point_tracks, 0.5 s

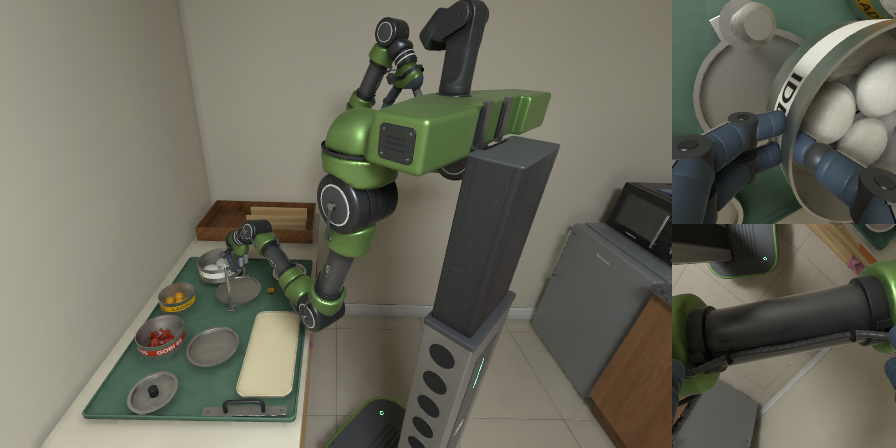R 202 -316 979, -3 88 48, -71 -35 61, 126, tips 0 -75 146, 12 74 147, -12 74 147. L -375 156 1200, -28 76 58, -82 -51 27, 0, tips 0 7 144, 12 -6 145, -12 -6 146. Base. Camera 1697, 3 -88 -48
0: (407.5, 74.5, 0.922)
1: (423.3, 122.1, 0.934)
2: (382.8, 114.5, 1.024)
3: (0.000, -0.075, 0.146)
4: (0.012, 0.074, 0.147)
5: (-0.012, 0.074, 0.147)
10: (236.7, 241.6, 1.130)
11: (231.4, 263.9, 1.202)
12: (235.4, 266.8, 1.197)
13: (0.000, 0.007, 0.144)
14: (0.012, -0.006, 0.145)
15: (-0.012, -0.006, 0.146)
base: (0.000, 0.000, 0.000)

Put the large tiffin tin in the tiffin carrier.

0: (407.5, 74.5, 0.922)
1: (423.3, 122.1, 0.935)
2: (382.7, 114.5, 1.024)
10: (254.8, 257.7, 1.147)
11: (248.4, 278.6, 1.219)
12: (252.4, 281.6, 1.214)
13: (0.000, -0.017, 0.129)
14: (0.012, 0.013, 0.136)
15: (-0.012, 0.014, 0.135)
